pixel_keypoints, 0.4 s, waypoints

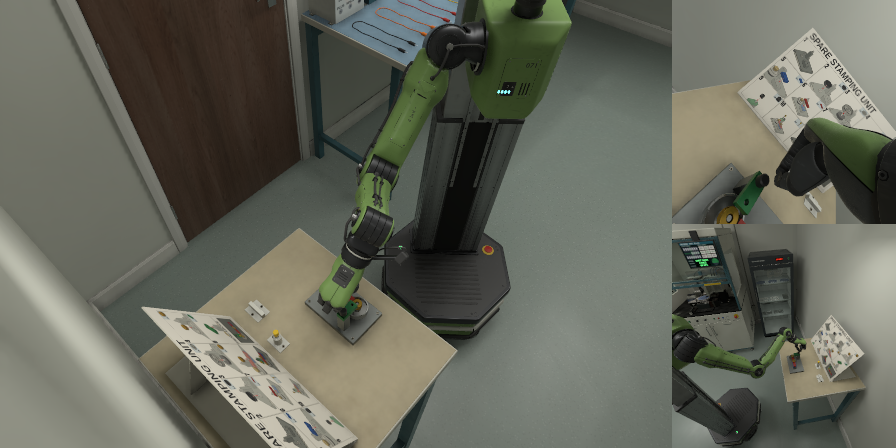R 2 184 1066, -14 52 84, -54 67 -50, 0, tips 15 38 124, 17 49 125, 6 43 70, -10 41 63. Camera 1075, -2 -61 -79

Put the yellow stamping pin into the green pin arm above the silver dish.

R487608502466625498462644489t500489500i497519501m500500504r500499503
